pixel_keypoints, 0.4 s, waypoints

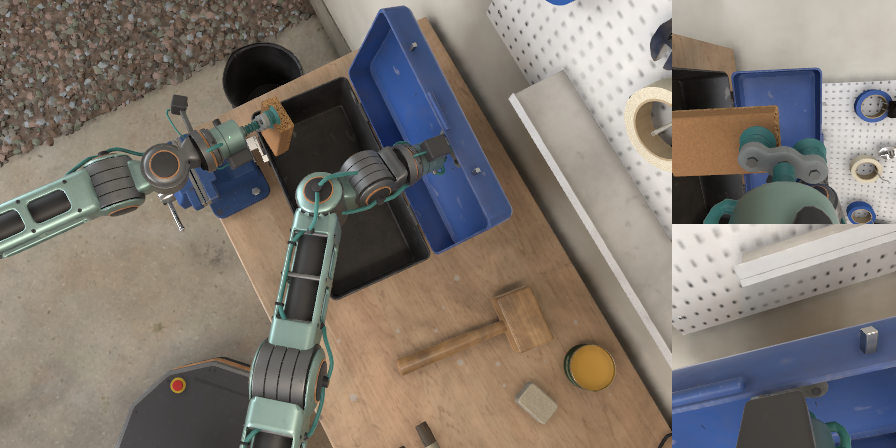R 215 -134 893, 88 -34 34, 41 90 -15, 40. L -106 -175 884, 83 -48 28, 34 3 -94, 0. Camera 1124, 2 -17 -99

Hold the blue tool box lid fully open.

R567411501 L381384508451346502448348502
